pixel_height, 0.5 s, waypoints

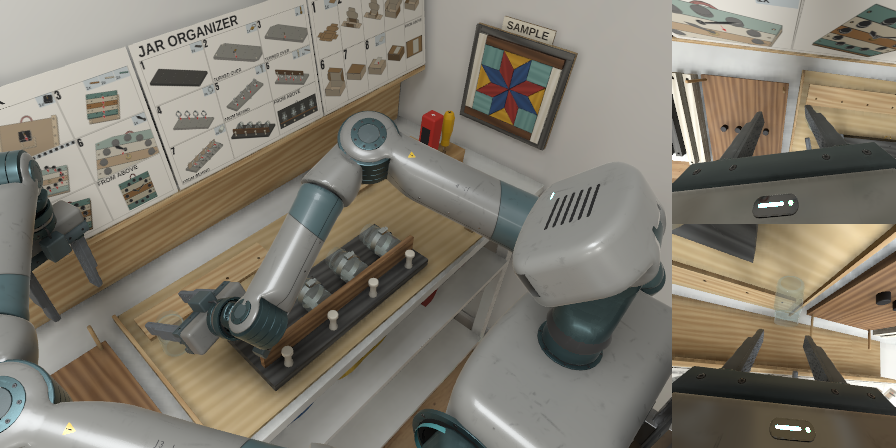R -312 755 569, -74 50 44, -51 0 -86, 74. L -457 681 548, 0 100 0, 51 0 86, 77. Base. Camera 887, 0 68 73, 100 0 0

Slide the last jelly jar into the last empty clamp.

R169326072 L073295206500500500500 B500500500
